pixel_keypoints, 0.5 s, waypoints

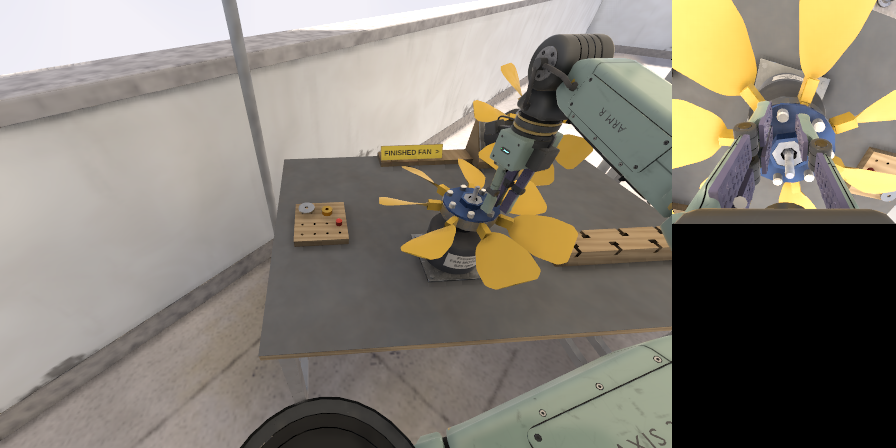R 321 -44 545, 0 73 68, -94 23 -25, 23. Base. Camera 560, 0 -73 -69

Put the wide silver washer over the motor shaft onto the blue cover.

R631332509625413522595428494 B500500500
